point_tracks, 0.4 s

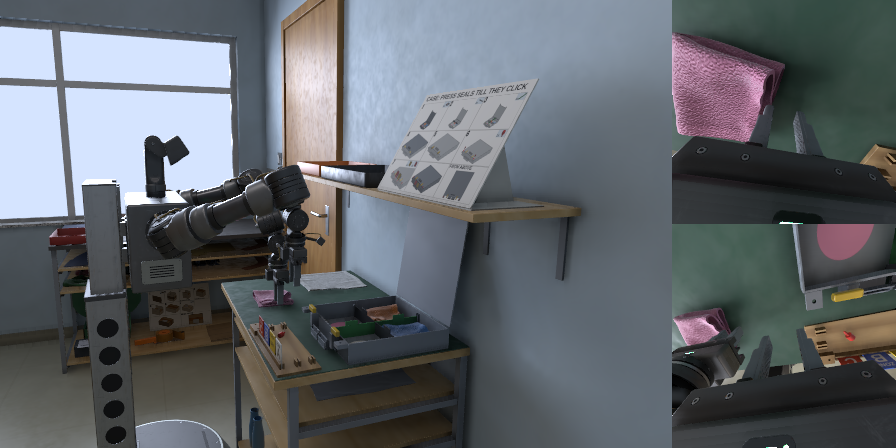R -135 185 1601, -3 97 23, 38 23 -90, 35. L -205 269 1741, -2 98 19, 39 19 -90, 30. Base. Camera 1381, 1 -99 -17
0: (294.2, 244.1, 1.573)
1: (291.2, 276.5, 1.625)
2: (296.3, 282.1, 1.576)
10: (277.5, 265.9, 1.718)
11: (279.7, 300.5, 1.719)
12: (275.8, 296.0, 1.764)
base: (0.000, 0.000, 0.000)

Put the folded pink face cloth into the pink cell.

10: (277.9, 266.1, 1.711)
11: (280.7, 301.1, 1.705)
12: (276.8, 297.4, 1.751)
